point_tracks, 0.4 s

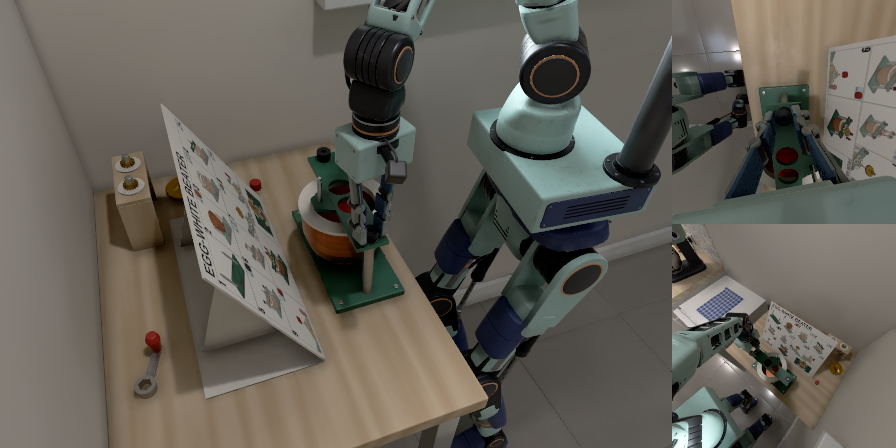R 54 3 848, 1 73 69, -85 36 -38, 26. Base. Camera 758, 0 -72 -69
0: (372.6, 163.4, 0.766)
1: (381.3, 219.8, 0.857)
2: (357.1, 230.4, 0.840)
base: (0.000, 0.000, 0.000)

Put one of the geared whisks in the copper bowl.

0: (373.2, 163.0, 0.766)
1: (385.8, 217.8, 0.859)
2: (353.5, 231.7, 0.837)
